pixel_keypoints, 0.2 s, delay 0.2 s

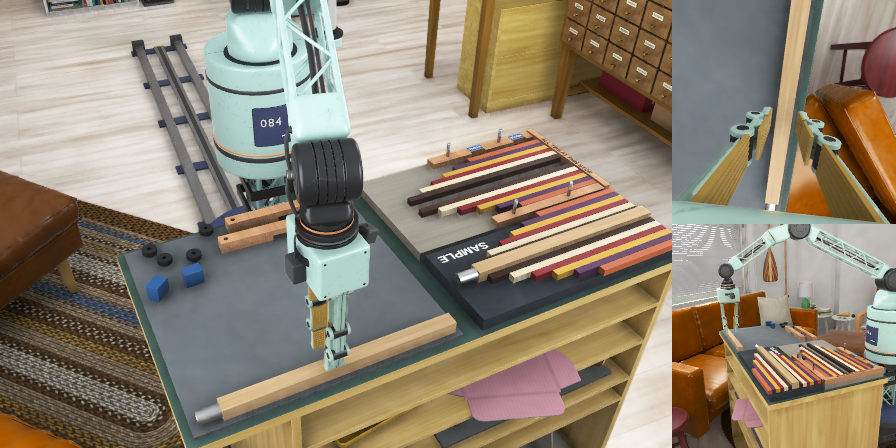R -14 198 1133, 0 79 61, 44 55 -71, 39. Camera 927, 0 -79 -61

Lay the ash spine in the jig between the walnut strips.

R491614511484673511500711511
